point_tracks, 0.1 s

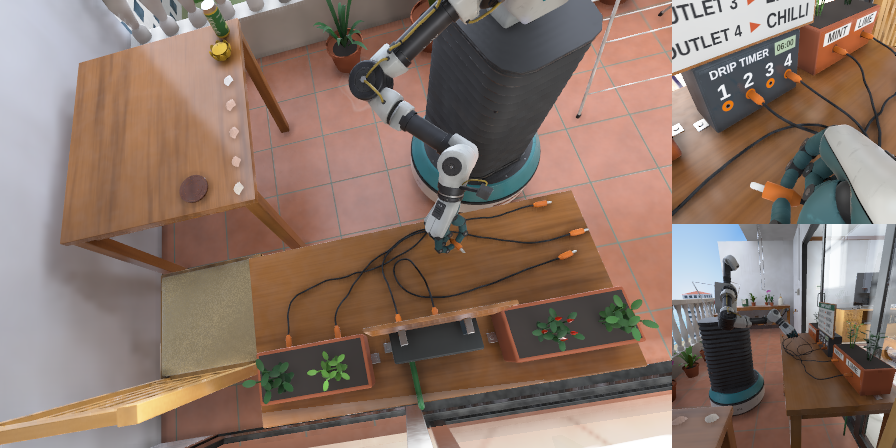R 305 55 940, 53 61 58, -76 66 0, 3, tips 18 34 106, 19 58 108, 7 45 62, -10 44 56, -22 42 51. Base. Camera 1020, -17 -32 -93
0: (437.0, 215.0, 0.870)
1: (457.7, 241.5, 0.940)
2: (451.1, 247.3, 0.940)
3: (0.018, 0.034, 0.106)
4: (0.019, 0.058, 0.108)
5: (0.007, 0.045, 0.062)
6: (-0.010, 0.044, 0.056)
7: (-0.022, 0.042, 0.051)
base: (0.000, 0.000, 0.000)

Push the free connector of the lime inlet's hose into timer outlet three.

0: (423.8, 216.4, 0.874)
1: (442.5, 245.7, 0.944)
2: (435.8, 249.9, 0.945)
3: (0.019, 0.046, 0.100)
4: (0.021, 0.044, 0.100)
6: (-0.011, 0.044, 0.055)
7: (-0.022, 0.041, 0.051)
